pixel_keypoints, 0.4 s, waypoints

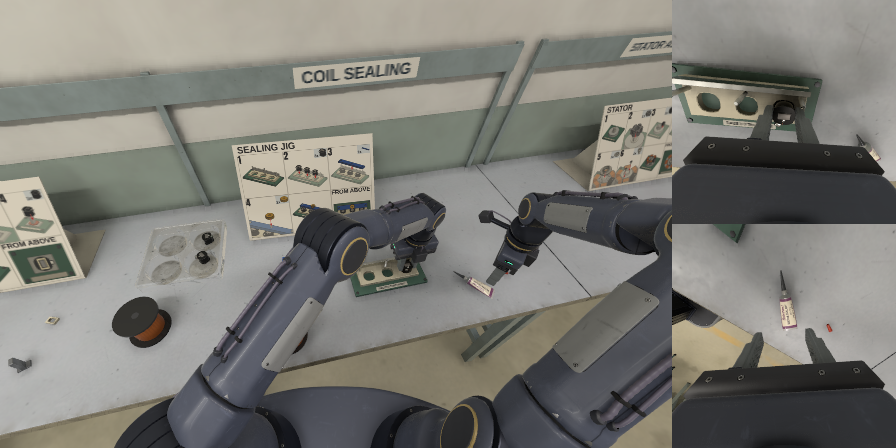R 413 121 735, 0 66 75, 60 -60 53, 60. L 206 117 825, 0 65 76, 97 -17 15, 31. Base. Head 0 49. Camera 741, 0 -66 -75

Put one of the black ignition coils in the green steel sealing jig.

R681526500653585500663553500 L578522502577558501563563502 B500500500 E499500
